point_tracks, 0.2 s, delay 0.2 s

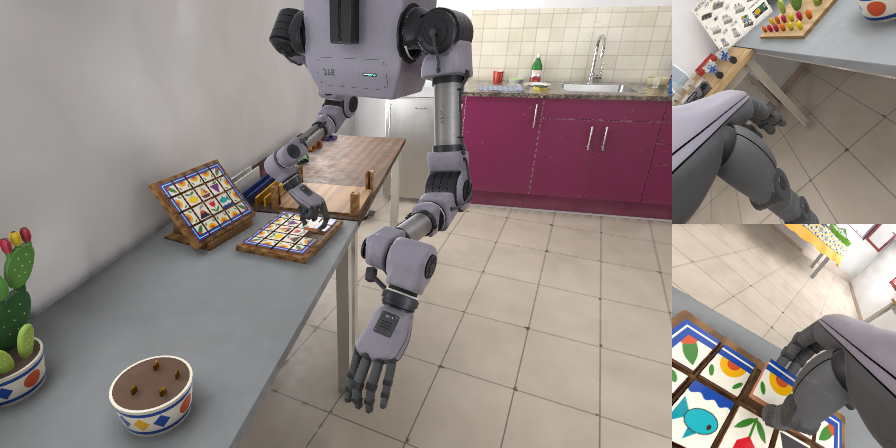R -71 0 1485, 2 91 41, 92 14 -36, 43, tips 15 17 124, 23 75 125, 5 75 125, -12 43 56, -28 40 51. L 65 275 825, 2 91 41, 59 -34 73, 96, tips 15 12 123, 26 -105 124, 5 -106 125, -16 -106 122, -40 -102 103. Base. Camera 676, -2 -91 -41
0: (311.3, 188.0, 1.436)
1: (304.0, 221.7, 1.497)
2: (321.8, 224.6, 1.474)
3: (0.015, 0.017, 0.124)
4: (0.023, 0.075, 0.125)
5: (0.005, 0.075, 0.125)
6: (-0.012, 0.043, 0.056)
7: (-0.028, 0.040, 0.051)
10: (372.7, 322.1, 0.775)
11: (388.1, 359.3, 0.867)
12: (353.3, 397.5, 0.782)
13: (0.015, 0.012, 0.123)
14: (0.026, -0.105, 0.124)
15: (0.005, -0.106, 0.125)
16: (-0.016, -0.106, 0.122)
17: (-0.040, -0.102, 0.103)
base: (0.000, 0.000, 0.000)

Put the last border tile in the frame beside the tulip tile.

0: (316.6, 194.3, 1.436)
1: (307.1, 226.6, 1.498)
2: (321.1, 230.3, 1.483)
3: (0.015, 0.018, 0.124)
5: (0.005, 0.074, 0.125)
7: (-0.027, 0.040, 0.051)
10: (372.7, 322.0, 0.775)
11: (388.1, 359.3, 0.867)
12: (353.4, 397.5, 0.782)
